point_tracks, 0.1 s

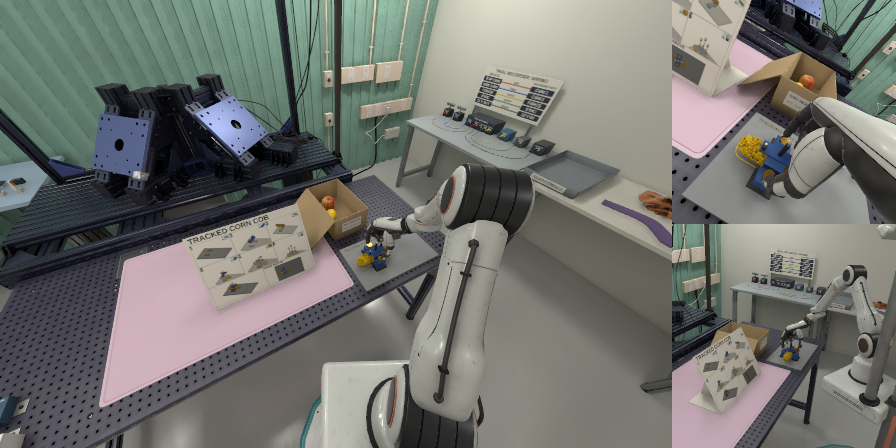R 172 104 969, -17 77 62, -54 -60 59, 56, tips 23 13 177, 21 119 178, 9 62 105, -14 58 94, -30 55 84. Base. Camera 848, 0 -71 -70
0: (383.2, 226.0, 0.895)
1: (380.7, 253.0, 0.947)
2: (369.3, 241.4, 0.992)
3: (0.023, 0.013, 0.177)
4: (0.021, 0.119, 0.178)
5: (0.009, 0.062, 0.105)
6: (-0.014, 0.058, 0.094)
7: (-0.030, 0.055, 0.084)
base: (0.000, 0.000, 0.000)

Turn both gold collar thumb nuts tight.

0: (382.5, 225.7, 0.900)
1: (382.3, 252.6, 0.952)
2: (367.8, 242.5, 0.991)
3: (0.022, 0.012, 0.177)
4: (0.021, 0.121, 0.178)
5: (0.009, 0.062, 0.104)
6: (-0.015, 0.058, 0.093)
7: (-0.030, 0.056, 0.084)
